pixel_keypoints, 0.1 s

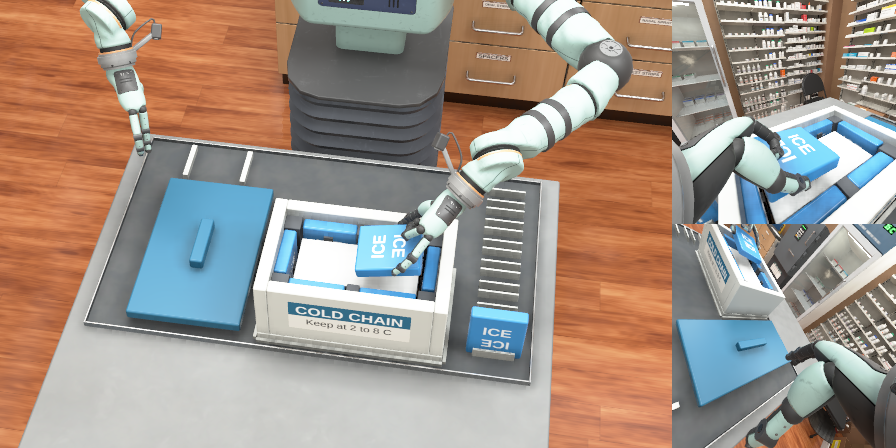R -340 -167 1943, 0 64 76, 29 73 -62, 81, tips 13 -16 101, 17 93 103, 3 95 103. L 105 20 1819, -64 36 68, 28 -71 64, 46, tips 15 -11 106, 16 -29 61, 2 -109 100. Base. Camera 1579, 0 -65 -76

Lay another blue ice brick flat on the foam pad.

R295279500t500500500i500501499m500500500 L614475502568503500560536505t500481497m502514506 B500500500
